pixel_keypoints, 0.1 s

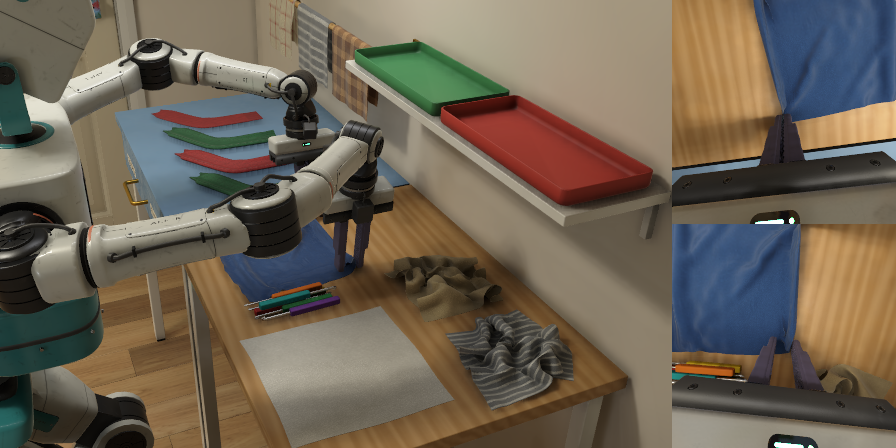R 24 68 1396, -6 78 62, 92 -19 33, 27. L -58 -24 1561, 6 93 37, -92 19 -34, 2. Base. Camera 1554, 0 -87 -50

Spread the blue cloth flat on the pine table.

R517473498499555498524546499 L467398500465483499478479500 B500500500
